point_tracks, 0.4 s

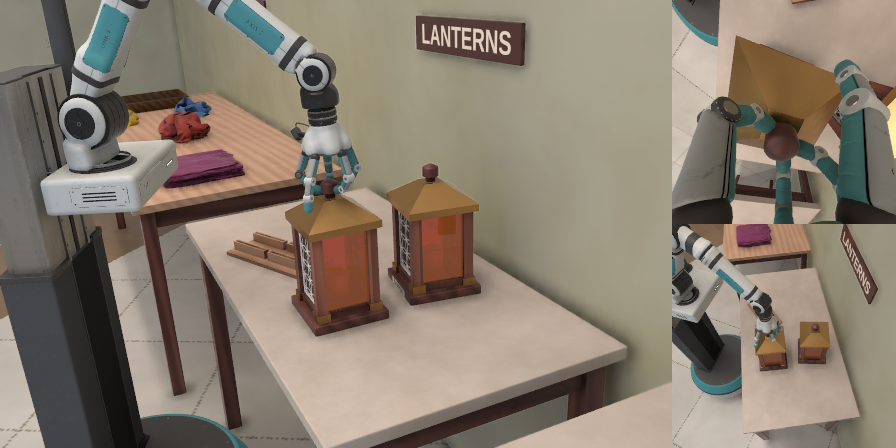R -7 -68 1419, 13 93 35, 96 -3 -27, 27, tips 0 -29 135, 89 -29 145, 11 14 133, -11 14 132, -89 -29 145. Base. Camera 730, -7 -93 -36
0: (324.3, 135.8, 1.377)
1: (321.2, 191.4, 1.425)
2: (342.7, 190.4, 1.413)
3: (0.000, -0.029, 0.135)
4: (0.089, -0.029, 0.145)
5: (0.011, 0.014, 0.133)
6: (-0.011, 0.014, 0.132)
7: (-0.089, -0.029, 0.145)
base: (0.000, 0.000, 0.000)

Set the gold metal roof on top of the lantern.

0: (324.7, 141.6, 1.381)
1: (324.9, 196.7, 1.428)
2: (339.5, 196.1, 1.419)
3: (0.000, -0.010, 0.123)
5: (-0.004, -0.003, 0.111)
6: (0.004, -0.002, 0.113)
